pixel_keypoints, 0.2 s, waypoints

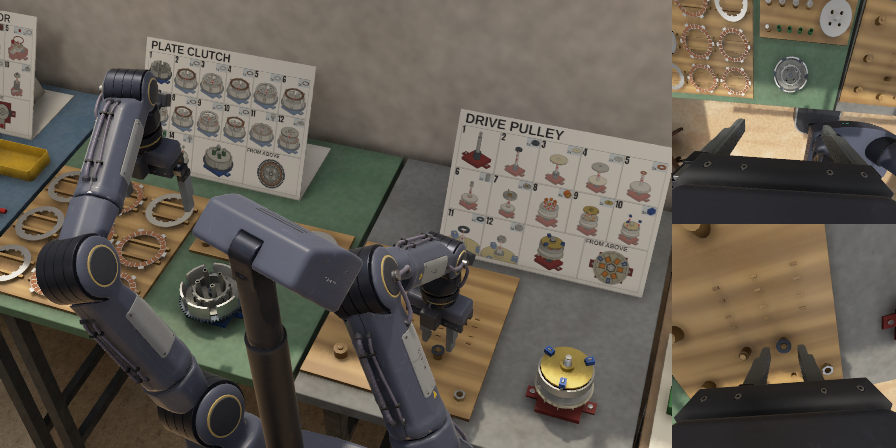R 190 213 1737, 6 72 69, 84 34 -43, 38. L -308 -48 1624, 6 72 69, 93 22 -30, 110. Base. Camera 1432, -6 -72 -70

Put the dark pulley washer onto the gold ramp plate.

R602614506587668505615686505 L308377500355469500290446500 B500500500
